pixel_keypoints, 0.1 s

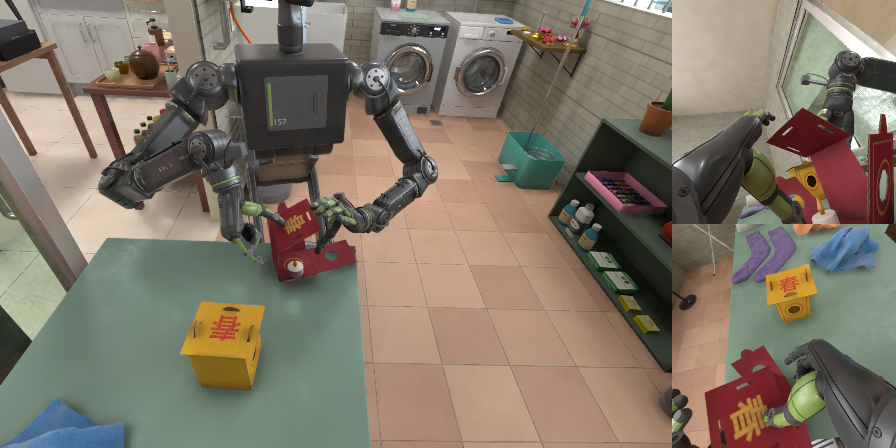R -137 35 742, 70 50 50, -35 86 -37, 52, tips 15 1 125, 15 92 125, 6 43 74, -10 40 66, -21 39 60. L -52 24 770, -72 56 -41, -2 58 82, 96, tips 15 37 106, 21 -129 107, 4 -130 108, -13 -130 104, -30 -123 85. Base. Camera 619, 6 -77 -64

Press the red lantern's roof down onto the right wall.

R385479500440504499428544502t500500500i500500500m500500500r500500500l500500499 L516475471477538494473504481t500500500i500500500m500500500r500500500l500499499 B500500500
